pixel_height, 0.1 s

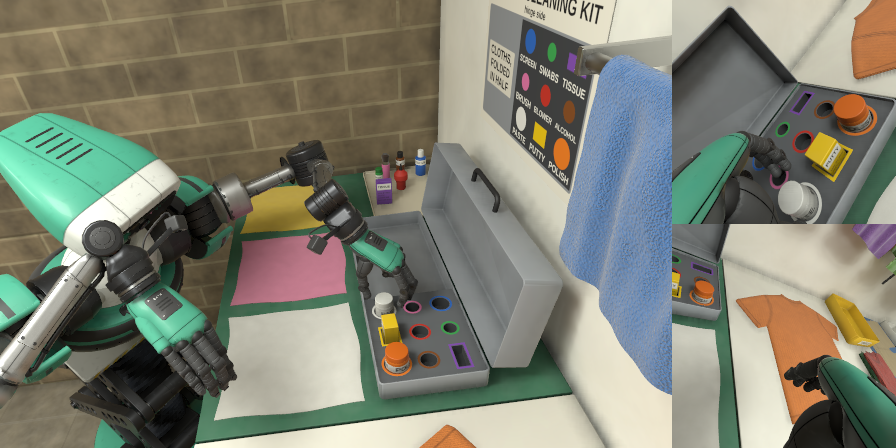R -256 534 475, 0 100 0, 82 0 -57, 96, tips 15 -12 123, 21 106 124, 4 106 125, -13 107 122, -28 104 102. L 34 625 687, 0 100 -1, -94 1 35, 54, tips 15 -12 125, 23 -81 125, 7 -81 126, -10 -40 66, -21 -39 60. Base. Camera 707, -5 55 84, 100 10 0

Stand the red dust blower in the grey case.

R199359173 L383282110500500500499t500500500i500500500m500500500r500500499l500500500 B500500500
